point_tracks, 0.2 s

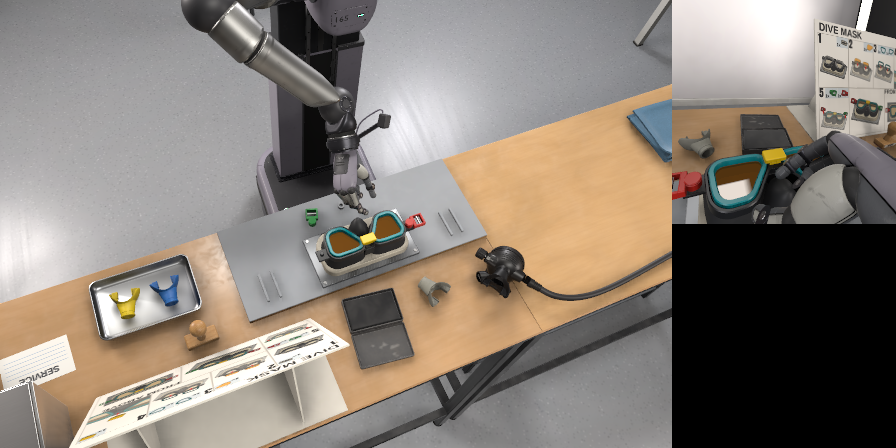R 65 -44 1231, 51 60 61, -37 80 -48, 18, tips 13 18 104, 12 61 105, 5 36 62, -8 34 55. Base. Camera 1163, 5 -49 -87
0: (336.7, 161.2, 1.158)
1: (370.5, 193.7, 1.240)
2: (364.0, 208.5, 1.222)
3: (0.013, 0.018, 0.104)
4: (0.012, 0.061, 0.105)
5: (0.005, 0.036, 0.062)
6: (-0.008, 0.034, 0.055)
base: (0.000, 0.000, 0.000)

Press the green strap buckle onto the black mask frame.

0: (319.0, 147.6, 1.191)
1: (350.0, 191.9, 1.256)
2: (336.9, 202.7, 1.241)
4: (0.013, 0.060, 0.105)
6: (-0.009, 0.034, 0.055)
